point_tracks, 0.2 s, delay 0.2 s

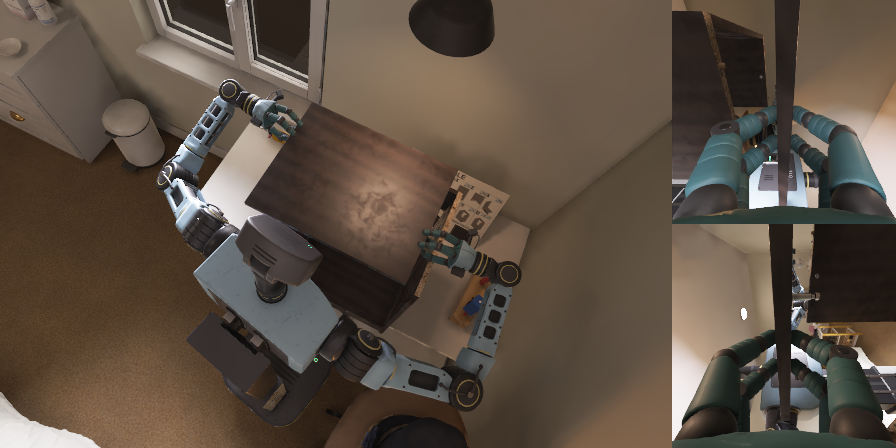R 228 44 1138, -92 -39 8, -9 40 91, 7, tips 19 -12 131, 19 11 130, -19 12 131, -19 -12 131. L -114 -264 1244, 84 52 -15, 9 -40 -91, 7, tips 19 12 131, 19 -11 131, -19 -11 131, -19 12 131. Base. Camera 2448, 8 -40 -91
0: (466.3, 258.2, 1.128)
1: (424.1, 238.1, 1.126)
2: (421.3, 242.0, 1.150)
3: (0.019, -0.012, 0.131)
4: (0.019, 0.011, 0.130)
5: (-0.019, 0.012, 0.131)
6: (-0.019, -0.012, 0.131)
10: (260.5, 109.5, 1.263)
11: (294.8, 127.1, 1.232)
12: (294.8, 132.8, 1.257)
13: (0.019, 0.012, 0.131)
14: (0.019, -0.011, 0.131)
15: (-0.019, -0.011, 0.131)
16: (-0.019, 0.012, 0.131)
base: (0.000, 0.000, 0.000)

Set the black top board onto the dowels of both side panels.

0: (466.5, 258.5, 1.126)
1: (423.9, 238.8, 1.127)
2: (421.8, 241.7, 1.145)
3: (0.019, 0.022, 0.109)
4: (0.019, -0.035, 0.079)
5: (-0.019, -0.036, 0.074)
6: (-0.019, 0.037, 0.082)
10: (260.1, 109.3, 1.260)
11: (294.5, 127.7, 1.233)
12: (294.5, 131.9, 1.251)
13: (0.019, -0.021, 0.111)
14: (0.019, 0.037, 0.077)
15: (-0.020, 0.037, 0.075)
16: (-0.019, -0.037, 0.081)
base: (0.003, -0.008, 0.000)
